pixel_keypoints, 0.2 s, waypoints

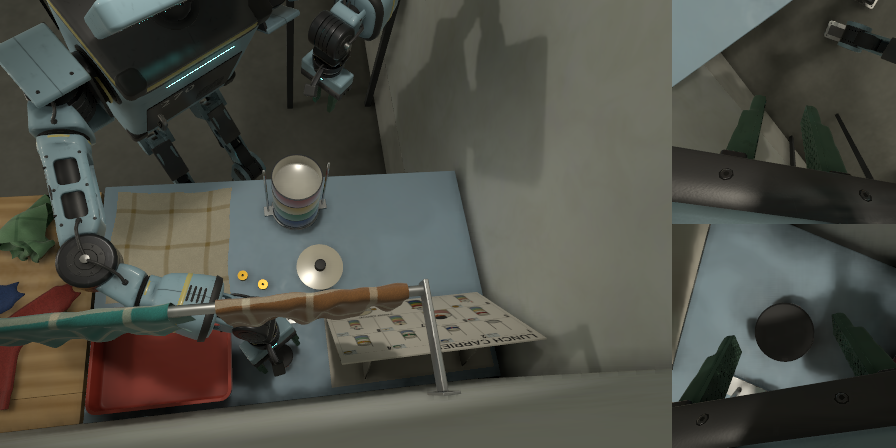R -133 307 1003, 14 58 80, -75 59 -29, 85. L -29 -297 1033, -10 36 93, -78 -61 15, 34. Base. Camera 1106, 10 -36 -93

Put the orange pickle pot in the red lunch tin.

R430667517461672515426717515 L491265500478307500496326500 B500500500
